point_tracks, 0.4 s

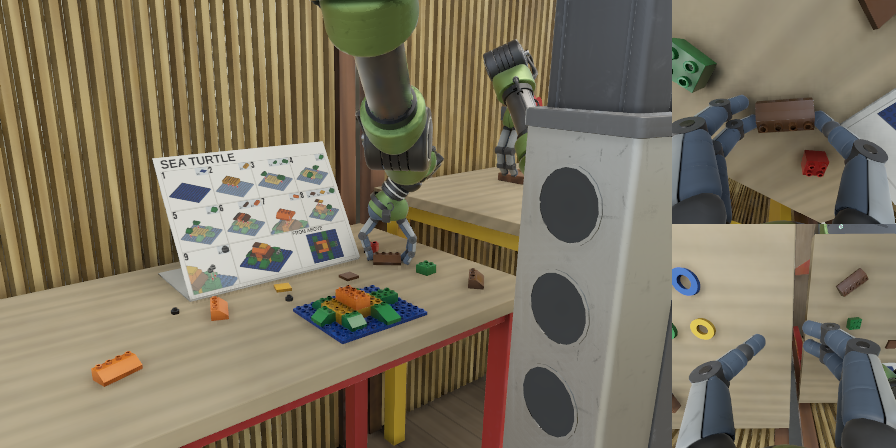R 403 -126 1236, 1 97 26, -76 18 -63, 41, tips 0 -30 145, 12 29 147, -12 29 147. L 119 72 1284, 1 96 27, -97 -5 23, 63, tips 0 40 145, 12 -46 146, -12 -35 147. Base. Camera 438, -1 -96 -27
0: (519.9, 111.6, 1.205)
1: (523.5, 164.8, 1.255)
2: (508.3, 168.0, 1.217)
3: (0.000, -0.030, 0.145)
4: (0.012, 0.029, 0.147)
5: (-0.012, 0.029, 0.147)
10: (387.3, 203.9, 1.251)
11: (368.8, 253.1, 1.293)
12: (404.5, 255.5, 1.274)
13: (0.000, 0.040, 0.145)
14: (0.012, -0.046, 0.146)
15: (-0.012, -0.035, 0.147)
base: (0.000, 0.000, 0.000)

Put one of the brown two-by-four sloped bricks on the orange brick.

0: (519.9, 111.6, 1.205)
1: (523.5, 164.8, 1.256)
2: (508.2, 168.0, 1.217)
3: (0.000, -0.029, 0.145)
10: (383.7, 196.3, 1.221)
11: (368.3, 246.8, 1.264)
12: (397.9, 249.3, 1.245)
13: (0.000, 0.029, 0.144)
14: (0.012, -0.047, 0.146)
15: (-0.012, -0.017, 0.143)
